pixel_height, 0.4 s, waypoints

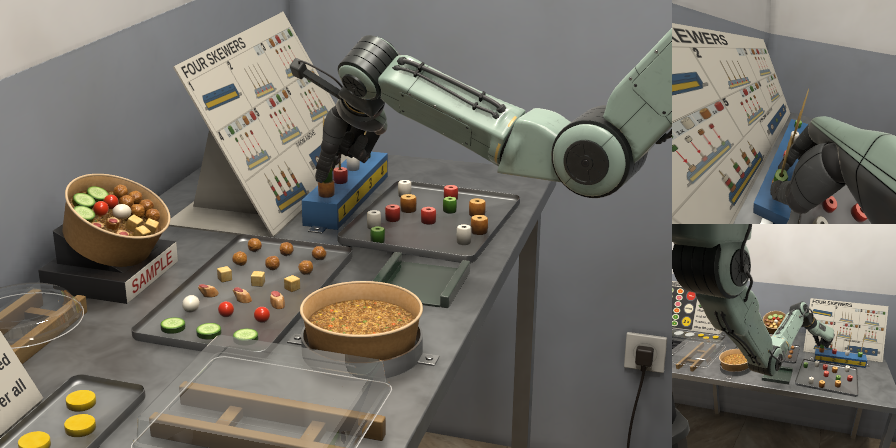R -28 582 1662, -40 91 15, 35 0 94, 5, tips 20 39 148, 21 72 150, 8 54 75, -13 52 68. Base. Camera 672, -1 38 93, 100 2 0

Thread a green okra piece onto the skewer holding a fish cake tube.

R327167090500500500495t500501500i501499500m500500500r500499500
